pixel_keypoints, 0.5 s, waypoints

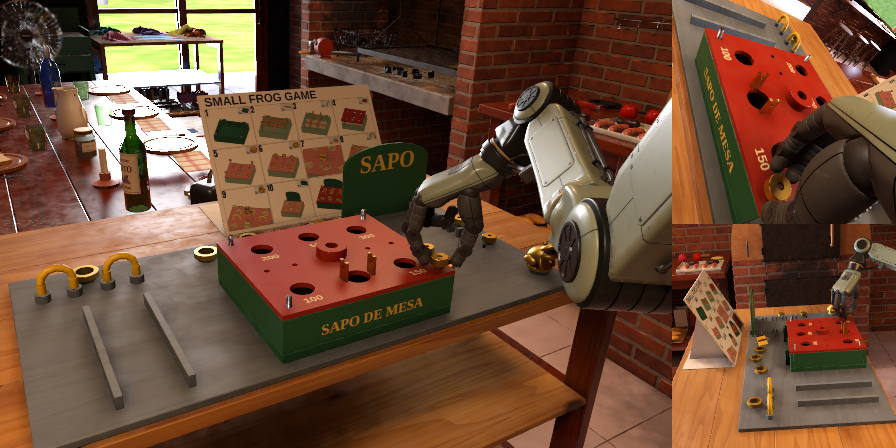R 164 47 941, -2 92 40, -96 -14 26, 30, tips 19 31 148, 31 80 150, 8 80 150, -13 49 80. Base. Camera 522, 3 -92 -39

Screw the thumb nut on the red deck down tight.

R610436500618540515587547483t500500500i500499500m500500500r500500499 B500500500
